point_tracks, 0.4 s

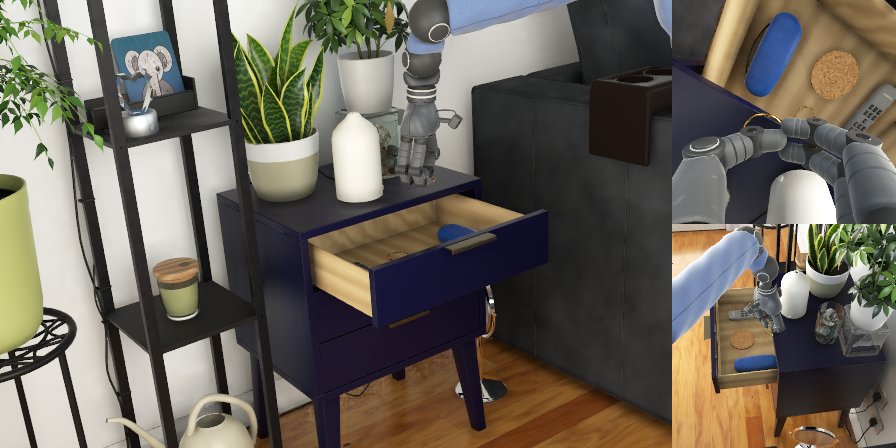R 177 -86 1848, 2 92 39, -49 35 -80, 0, tips 0 -9 157, 15 6 159, -15 5 159. Camera 1225, -9 -94 -34
0: (419.9, 126.8, 1.801)
1: (421.1, 180.4, 1.856)
2: (417.2, 183.4, 1.839)
3: (0.000, -0.009, 0.157)
4: (0.015, 0.006, 0.159)
5: (-0.015, 0.005, 0.159)

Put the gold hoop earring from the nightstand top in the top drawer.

0: (429.1, 141.7, 1.745)
1: (428.9, 195.4, 1.805)
2: (422.6, 198.2, 1.792)
3: (0.000, -0.008, 0.157)
4: (0.015, 0.005, 0.158)
5: (-0.015, 0.004, 0.158)
